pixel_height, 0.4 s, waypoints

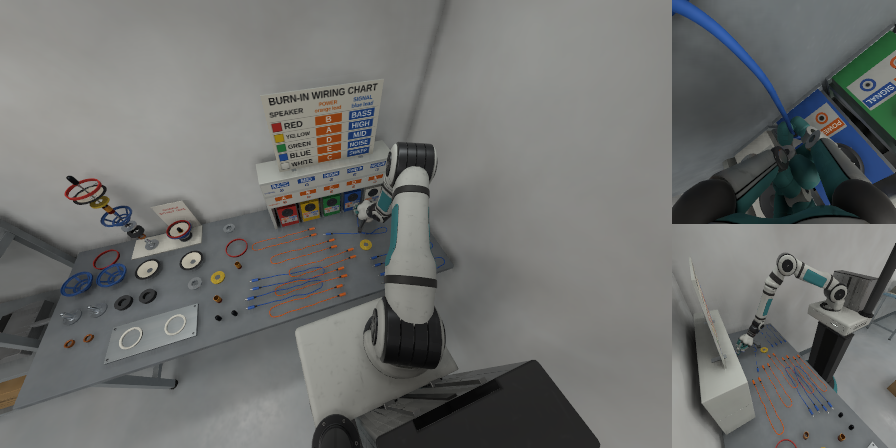R 119 881 754, -29 71 64, -13 -69 71, 22, tips 0 33 65, -12 14 90, 16 3 147, 6 -6 135, 17 5 83. Base. Camera 919, 0 80 60, 100 0 0

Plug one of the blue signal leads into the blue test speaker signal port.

R358210039500500500497t500498530i517484434m497510500r490514512l478500437 B500500500
